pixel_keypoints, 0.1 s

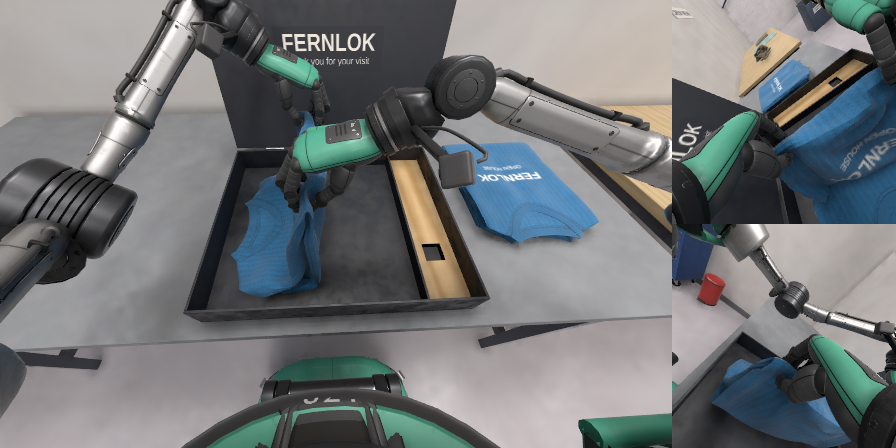R -42 -29 331, -31 56 77, -95 -14 -28, 4, tips 15 42 122, 20 61 126, 4 60 125, -12 57 122, -28 57 110. L -57 -199 454, 9 58 81, -99 9 4, 5, tips 16 -40 123, 21 -61 126, 4 -59 125, -13 -54 122, -27 -55 109. Base. Camera 461, 1 -58 -81

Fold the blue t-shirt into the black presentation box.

R512385561491482542478479547t503521490i500483494m500495498r500498499l500500500 L472265541476364532485363533t502476489i498516494m500507497r500500500l500500500 B500500500
